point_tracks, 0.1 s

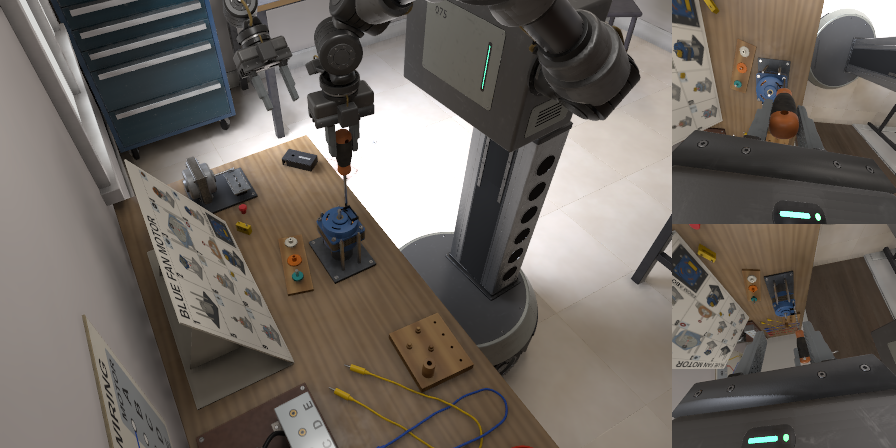R -117 -267 1092, 40 91 13, 85 -42 33, 51. L 14 -149 981, 5 68 74, 94 -29 20, 32. Base. Camera 895, -5 -68 -74
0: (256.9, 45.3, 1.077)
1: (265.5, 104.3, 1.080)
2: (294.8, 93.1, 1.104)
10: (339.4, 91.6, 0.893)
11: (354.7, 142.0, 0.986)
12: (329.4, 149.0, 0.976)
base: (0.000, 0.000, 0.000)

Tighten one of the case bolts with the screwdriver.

0: (256.9, 45.1, 1.077)
1: (265.5, 104.2, 1.080)
2: (294.9, 92.9, 1.104)
10: (339.7, 91.8, 0.893)
11: (345.9, 143.1, 0.986)
12: (339.0, 148.3, 0.976)
